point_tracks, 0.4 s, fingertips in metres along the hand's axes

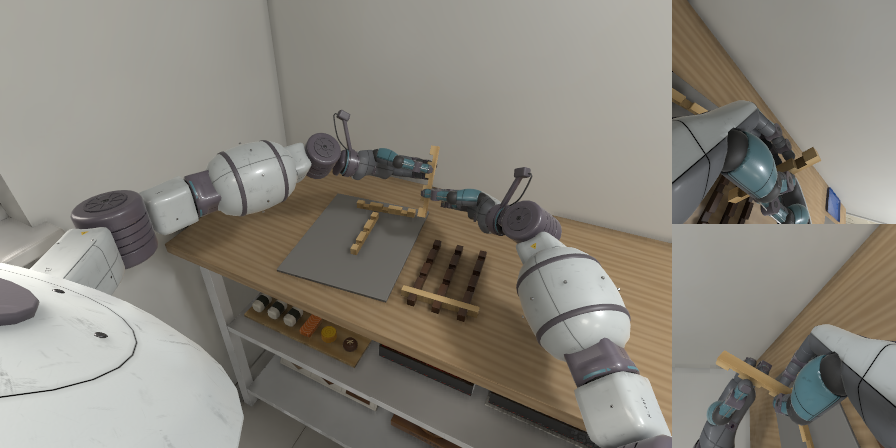R 221 -70 1006, -90 -22 38, 40 -6 92, 1, tips 22 43 153, 24 74 155, 9 54 79. L 210 -127 1008, 91 22 -35, -36 1 -93, 15, tips 21 -40 153, 34 -74 155, 9 -76 154. Base. Camera 710, -6 -80 -60
0: (483.0, 203.3, 0.961)
1: (429.0, 193.0, 0.997)
2: (430.8, 193.1, 1.016)
3 thumb: (0.022, 0.043, 0.153)
4 index: (0.024, 0.074, 0.155)
5 middle: (0.009, 0.054, 0.079)
10: (376.5, 159.9, 1.050)
11: (423.7, 167.6, 0.992)
12: (426.3, 169.2, 1.024)
13 thumb: (0.021, -0.040, 0.153)
14 index: (0.034, -0.074, 0.155)
15 middle: (0.009, -0.076, 0.154)
base: (0.000, 0.000, 0.000)

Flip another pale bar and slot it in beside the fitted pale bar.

0: (498.0, 203.6, 0.935)
1: (441.2, 202.3, 0.979)
2: (443.2, 201.7, 0.997)
3 thumb: (0.023, 0.053, 0.150)
4 index: (0.026, 0.063, 0.151)
5 middle: (0.009, 0.055, 0.079)
10: (364.1, 155.6, 1.070)
11: (403.7, 173.3, 1.001)
12: (410.8, 172.1, 1.043)
13 thumb: (0.021, -0.034, 0.153)
14 index: (0.034, -0.083, 0.155)
15 middle: (0.009, -0.082, 0.154)
